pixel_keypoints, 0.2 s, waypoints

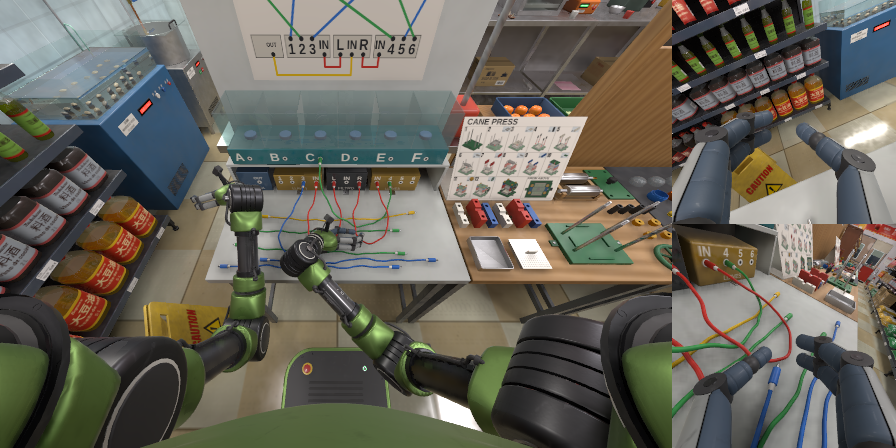R 63 37 733, 86 -9 51, 49 42 -76, 26, tips 0 -22 146, 12 21 147, -12 21 147. L -416 -80 703, -93 8 36, 28 -50 82, 26, tips 0 22 145, 12 -20 146, -12 -21 146. Base. Head 0 55. Camera 1503, 0 -57 -82

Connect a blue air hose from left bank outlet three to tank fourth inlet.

R488524508515512510524523500t500500500i500500500m500500500 L398454511375457513362468503t500500500i500500500m500500500 B500500500 E499500
